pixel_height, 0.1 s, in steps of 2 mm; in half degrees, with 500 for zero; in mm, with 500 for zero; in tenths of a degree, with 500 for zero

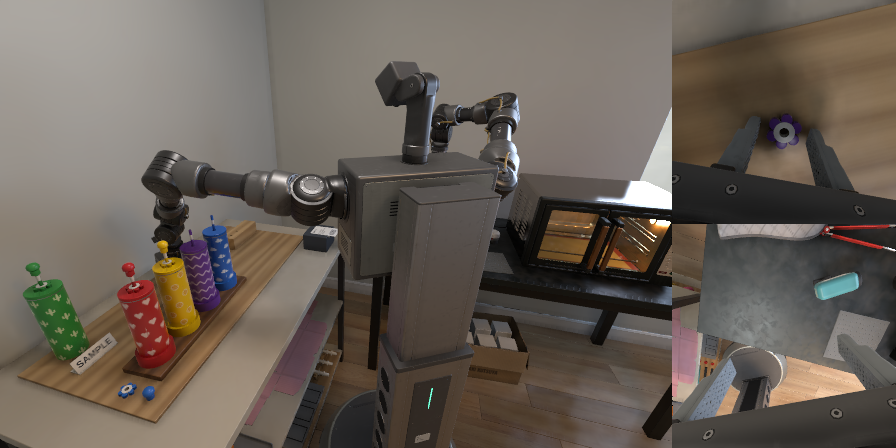R 450 418 1355, 0 100 0, 97 0 24, 110. L -591 666 961, -15 98 14, 67 0 75, 51. Base. Camera 1532, 0 43 90, 100 0 0

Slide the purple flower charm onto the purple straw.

R434179557 L177275433500500500500 B500500500
